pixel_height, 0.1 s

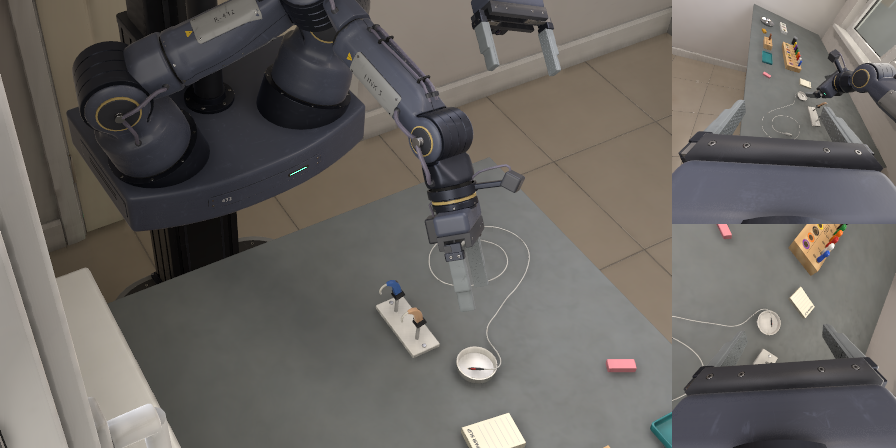R 222 1072 908, 24 77 -58, -30 -51 -80, 110. L 314 934 1250, 18 42 -89, -89 -32 -33, 110. Camera 1208, 2 72 69, 100 -3 0

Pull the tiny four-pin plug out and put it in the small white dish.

done
